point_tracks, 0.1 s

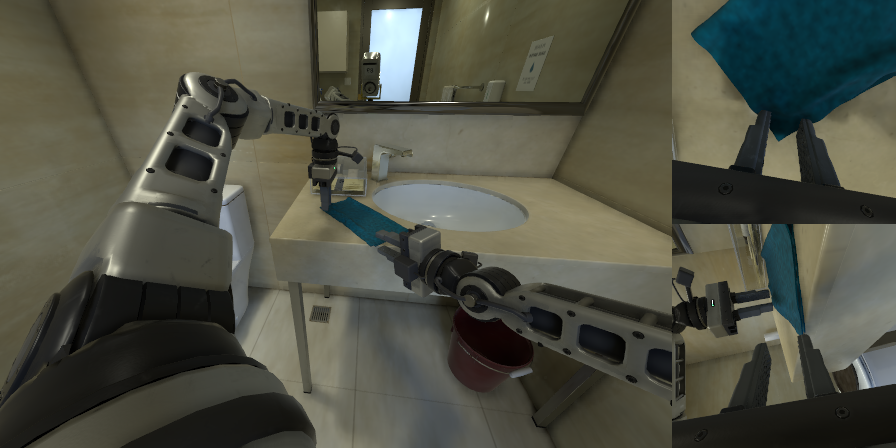R 100 39 478, -49 -25 83, 18 91 38, 27. L -28 -60 666, 0 86 51, -17 50 -85, 26. Camera 1105, 0 -86 -51
0: (431.1, 265.1, 0.378)
1: (381.6, 231.7, 0.469)
2: (383.8, 251.5, 0.487)
10: (324.4, 161.2, 0.605)
11: (323.7, 205.9, 0.646)
12: (327.0, 199.1, 0.686)

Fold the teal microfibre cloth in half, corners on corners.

0: (454.0, 267.8, 0.341)
1: (395.4, 228.2, 0.431)
2: (397.9, 255.6, 0.453)
10: (325.1, 152.8, 0.592)
11: (324.4, 200.2, 0.626)
12: (327.7, 191.5, 0.679)
